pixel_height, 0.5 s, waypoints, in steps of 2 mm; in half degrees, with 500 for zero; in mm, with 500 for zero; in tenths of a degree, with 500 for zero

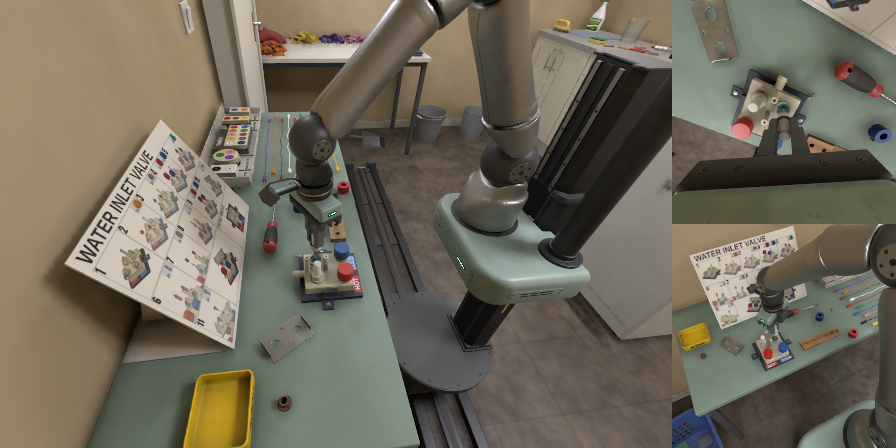R -31 455 459, 0 100 0, -60 0 80, 15. Base. Camera 1379, 2 67 74, 100 -3 0

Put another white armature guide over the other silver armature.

R314243453500500500495
